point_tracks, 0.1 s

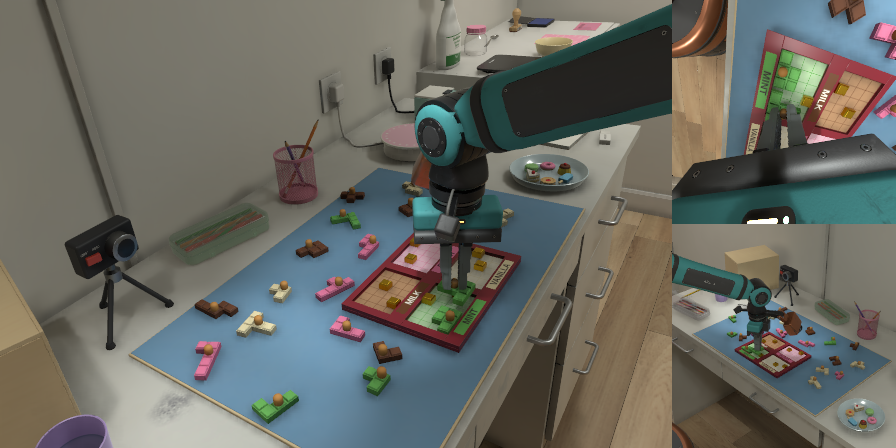R 166 77 782, 8 86 50, -99 3 11, 10. Camera 527, -9 -86 -50
0: (455.5, 202.5, 0.722)
1: (464.4, 277.9, 0.780)
2: (442.5, 278.3, 0.783)

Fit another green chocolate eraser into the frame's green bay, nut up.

0: (455.4, 210.9, 0.728)
1: (460.6, 285.2, 0.787)
2: (446.2, 285.4, 0.789)
